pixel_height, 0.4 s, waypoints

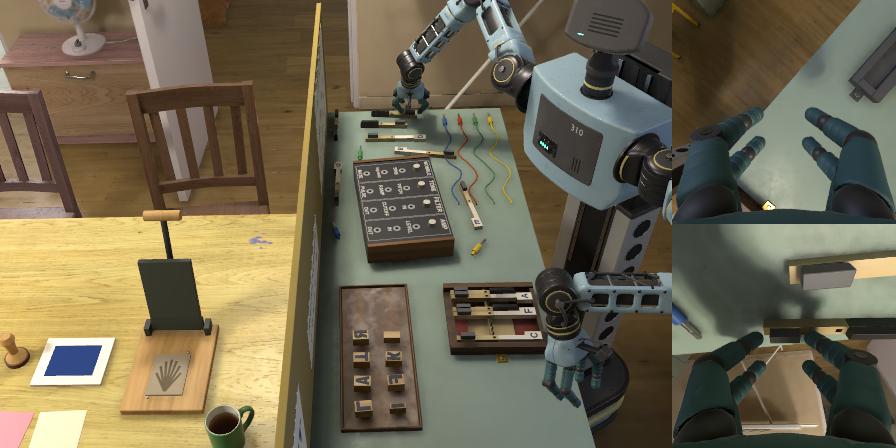R 189 1227 1912, 7 91 42, -99 0 16, 42, tips 19 -29 131, 19 29 131, -19 29 131, -19 -29 131. L 409 1132 764, 27 92 -30, -77 2 -64, 42, tips 19 29 130, 19 -29 131, -19 -29 131, -19 29 131. Base. Camera 1264, -3 67 74, 100 4 0

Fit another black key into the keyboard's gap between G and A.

R410105037500500500476t500513500i500487500m500488500r500512500 L576387132500500500501t500500500i500500500m500500500r500500500 B500500500
